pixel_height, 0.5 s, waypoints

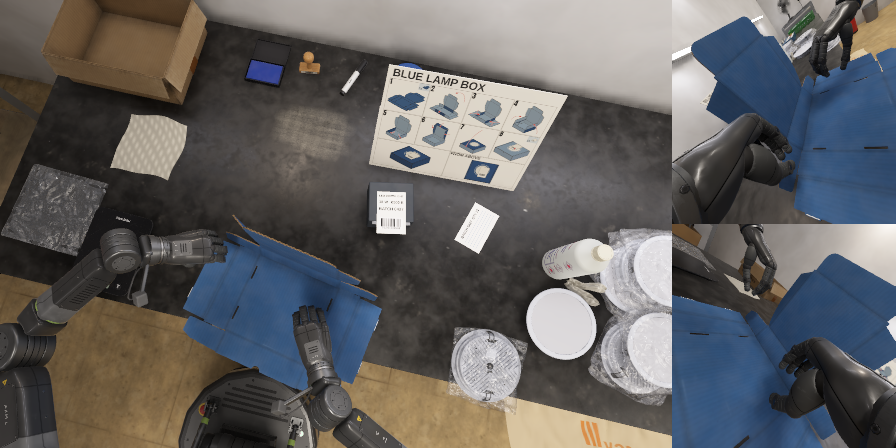R -74 1018 -15, -11 93 36, -27 -38 88, 40, tips 15 20 125, 21 74 126, 4 74 125, -13 75 122, -28 77 109. L -289 985 144, 22 97 4, -96 23 -15, 8, tips 15 -34 124, 21 -58 125, 4 -55 126, -13 -52 121, -27 -56 109. Base. Camera 1113, 0 97 23, 100 0 0

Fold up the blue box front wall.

R302323095500500500501t500500500i500500499m500500500r500500500l500500500 L214257126500500500492t500491500i500507500m500505499r500500500l499503500 B489489500
